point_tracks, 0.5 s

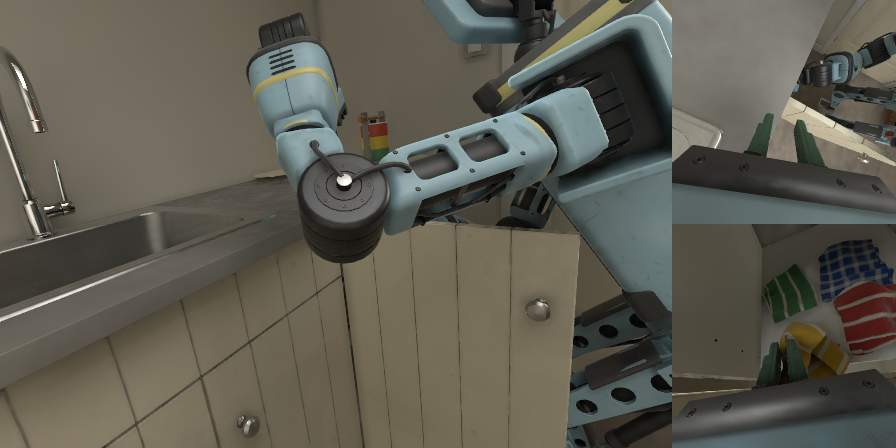R 61 158 950, -61 63 48, 50 -15 85, 10. L -16 -128 669, 28 71 65, 92 -1 -39, 30. Base. Camera 1064, -12 -96 -26
0: (388.0, 255.5, 0.893)
1: (355.1, 283.0, 0.937)
2: (360.1, 279.7, 0.963)
10: (306.1, 97.2, 0.591)
11: (339.0, 155.2, 0.660)
12: (315.1, 157.4, 0.679)
base: (0.000, 0.000, 0.000)

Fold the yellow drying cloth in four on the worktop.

0: (402.8, 253.5, 0.857)
1: (370.4, 282.1, 0.910)
2: (374.1, 278.1, 0.931)
